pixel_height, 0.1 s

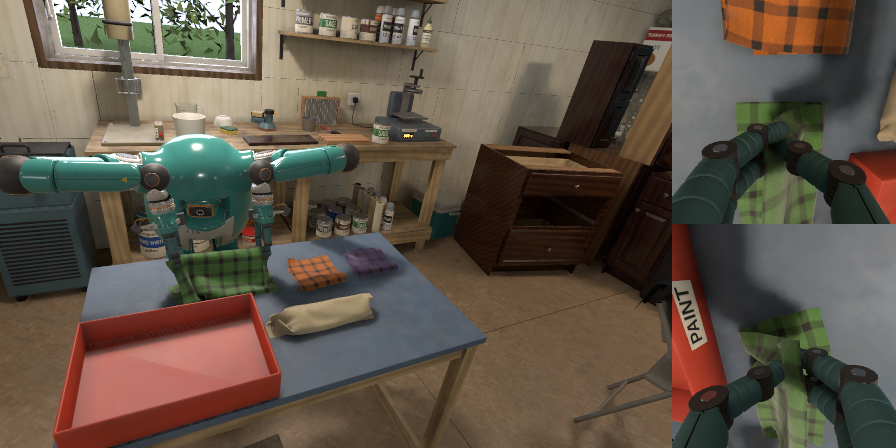R -363 594 831, 22 96 -16, -42 25 88, 0, tips 0 -5 143, 12 7 145, -12 5 145. L -146 599 936, 11 97 -21, 41 -24 -88, 0, tips 0 -1 144, 12 -4 148, -12 -6 147. Base. Camera 689, 5 46 89, 99 -11 0

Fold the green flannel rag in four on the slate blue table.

R177264084499500499500t500516491i500487494m500488494 L263252079498501499500t500479487i500520489m500519490
